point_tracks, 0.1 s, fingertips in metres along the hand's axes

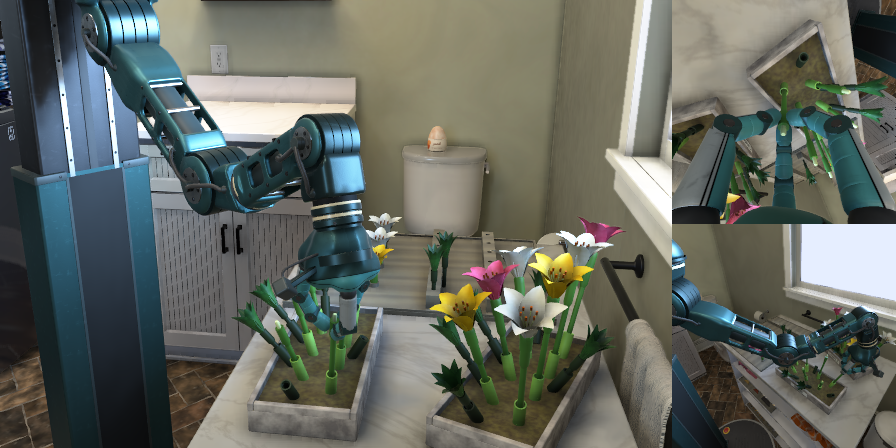R -2 128 938, -4 79 62, -29 -60 75, 7, tips 0 -12 151, 10 6 151, -9 5 151. Base. Camera 585, 0 -95 -32
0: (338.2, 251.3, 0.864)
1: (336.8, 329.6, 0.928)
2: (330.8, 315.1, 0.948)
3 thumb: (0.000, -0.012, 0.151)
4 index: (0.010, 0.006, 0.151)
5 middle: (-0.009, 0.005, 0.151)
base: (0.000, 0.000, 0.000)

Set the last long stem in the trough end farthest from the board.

0: (338.4, 252.5, 0.866)
1: (336.3, 328.7, 0.932)
2: (331.8, 317.9, 0.947)
3 thumb: (0.000, -0.006, 0.148)
4 index: (0.003, 0.002, 0.147)
5 middle: (-0.003, 0.001, 0.147)
